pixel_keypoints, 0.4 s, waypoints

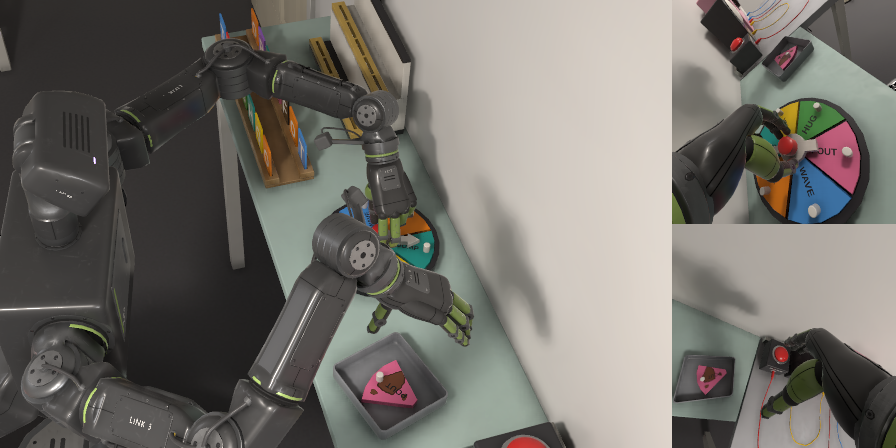R 111 137 1408, -2 65 76, 100 -4 6, 96, tips 15 -12 123, 21 106 124, 4 106 125, -13 107 122, -28 104 102. L 80 11 1868, -4 64 76, -31 -73 60, 39, tips 15 -19 124, 24 -73 125, 7 -73 125, -10 -41 59, -22 -40 54. Camera 1478, 2 -65 -76

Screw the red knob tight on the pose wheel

R587567500 L547441500528497496558519504t500500500i500500500m500500500r500501506l500501505
